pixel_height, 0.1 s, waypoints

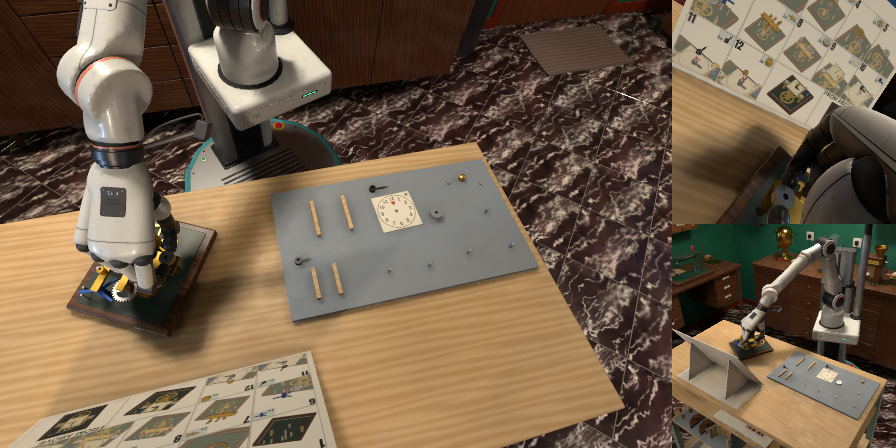R -264 595 251, 0 100 0, -4 0 -100, 9, tips 26 43 155, 25 86 156, 9 63 102, -14 59 90, -31 58 82. Base. Camera 661, 4 87 49, 100 -5 0

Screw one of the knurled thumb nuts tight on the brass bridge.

R166260066500498501504t500497500i499504500m500500500r500499500l501500500 B500500500
